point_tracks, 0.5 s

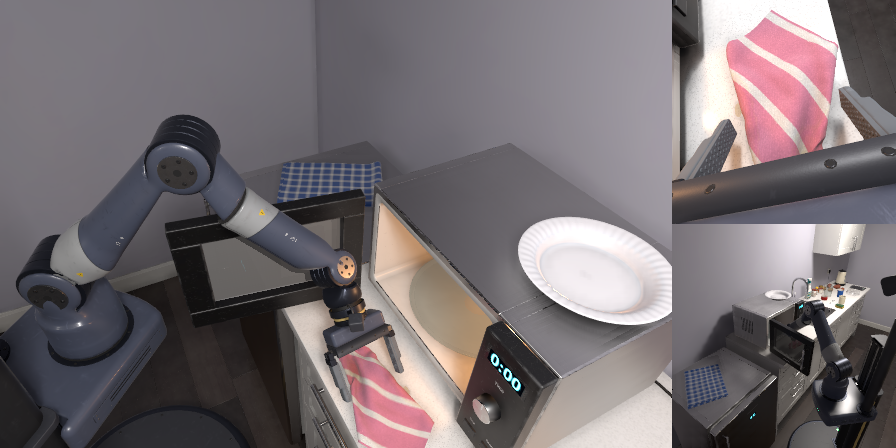R 68 293 908, 33 94 6, -86 32 -40, 108. Camera 1761, 0 -76 -65
0: (350.6, 319.6, 0.901)
1: (398.8, 364.0, 0.933)
2: (342.4, 394.8, 0.883)

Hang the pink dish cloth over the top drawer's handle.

0: (350.7, 324.1, 0.909)
1: (398.5, 367.9, 0.942)
2: (342.6, 398.6, 0.891)
